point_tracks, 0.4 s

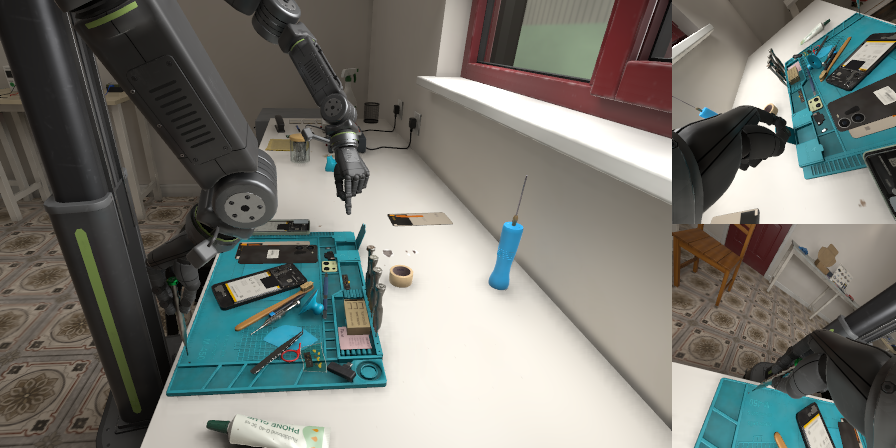R -207 105 496, -8 90 42, -96 -19 23, 3, tips 12 31 104, 20 46 106, 5 47 105, -8 34 52, -18 34 47. L 19 -51 849, -8 89 44, -38 -43 82, 0, tips 28 -65 79, 24 -89 104, 5 -33 54, -8 -32 49, -18 -31 46. Base. Camera 1180, 2 -89 -45
0: (167.1, 220.5, 0.445)
1: (184.8, 305.3, 0.493)
2: (169.8, 301.2, 0.498)
3: (0.012, 0.031, 0.104)
4: (0.020, 0.046, 0.106)
5: (0.005, 0.047, 0.105)
6: (-0.008, 0.034, 0.052)
7: (-0.018, 0.034, 0.047)
10: (348.2, 147.7, 0.797)
11: (341.5, 198.4, 0.858)
12: (345.1, 201.8, 0.841)
13: (0.028, -0.065, 0.079)
14: (0.024, -0.089, 0.104)
15: (0.005, -0.033, 0.054)
16: (-0.008, -0.032, 0.049)
17: (-0.018, -0.031, 0.046)
base: (0.000, 0.000, 0.000)

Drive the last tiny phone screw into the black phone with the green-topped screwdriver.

0: (166.8, 221.5, 0.447)
1: (183.5, 305.9, 0.495)
2: (170.2, 302.5, 0.499)
3: (0.012, 0.034, 0.103)
4: (0.020, 0.043, 0.105)
5: (0.005, 0.046, 0.105)
6: (-0.008, 0.035, 0.052)
7: (-0.017, 0.034, 0.047)
10: (348.2, 147.7, 0.797)
11: (341.5, 198.5, 0.858)
12: (345.1, 201.9, 0.841)
14: (0.024, -0.092, 0.102)
